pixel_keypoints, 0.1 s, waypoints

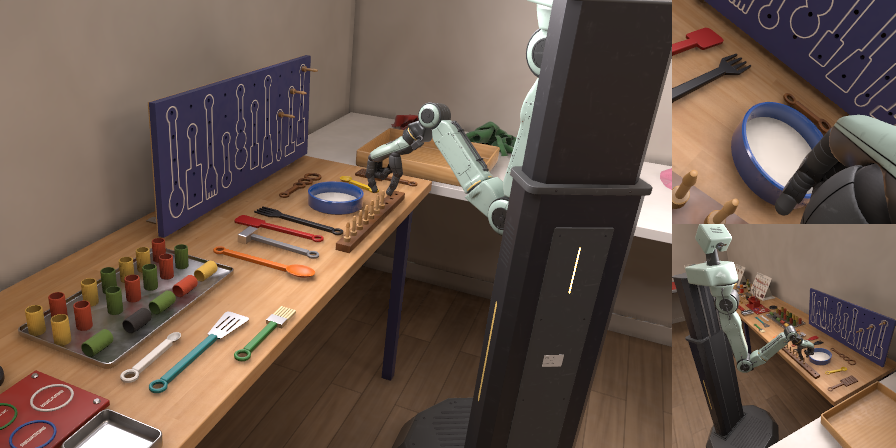R 134 -103 1830, -5 91 42, -90 -22 37, 12, tips 19 34 148, 20 79 150, 8 52 89, -13 49 80. Base. Camera 744, 5 -91 -42

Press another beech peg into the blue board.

R548399506548459507541456505t500499501i499500499m500500500r500500500 B500500501
